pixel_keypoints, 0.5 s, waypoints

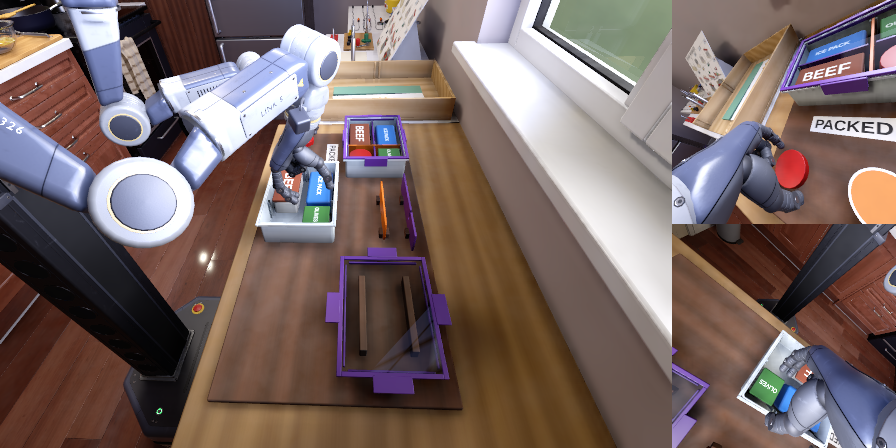R -50 -66 615, 43 64 64, -90 28 33, 61, tips 15 8 124, 24 85 125, 6 85 126, -10 41 66, -22 39 59. L -95 -262 937, 3 70 71, -73 50 -47, 46, tips 15 -5 124, 15 -88 125, 6 -44 74, -10 -40 66, -21 -39 59. Base. Camera 513, -3 -70 -71

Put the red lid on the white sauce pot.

R440374491490442493456458491t500505500i500495500m500495500r500500500l500500499 L463311507459376508475365504t500496500i500502500m500500501r500500501l500500500
